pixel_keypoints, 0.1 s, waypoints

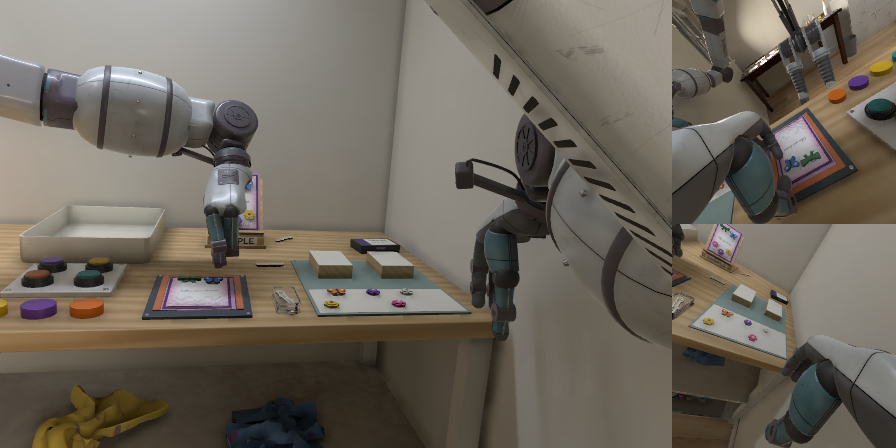R 207 113 670, -7 98 21, 9 -20 98, 79, tips 22 8 153, 30 108 154, 6 108 154. L -196 66 852, -6 98 17, -26 -18 95, 17, tips 24 -32 133, 25 -85 136, 8 -54 92. Base. Camera 279, 7 -98 -20

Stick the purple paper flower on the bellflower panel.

R667493498664649495647606502t500499500i500501500m500500500 L484444492477545495482554489t500500500i500500500m500500500 B500500500
